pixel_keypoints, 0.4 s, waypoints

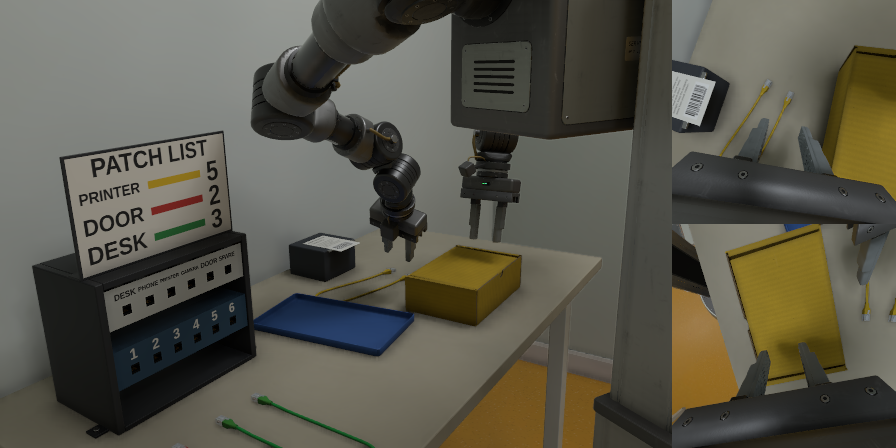R 312 23 1269, -9 99 9, -80 -12 59, 40. L 136 57 1308, 9 70 71, 82 36 -46, 42. Base. Camera 501, -4 -96 -27

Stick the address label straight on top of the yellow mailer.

R656418538657501529635496524 L558464525552532528529503521 B500500500
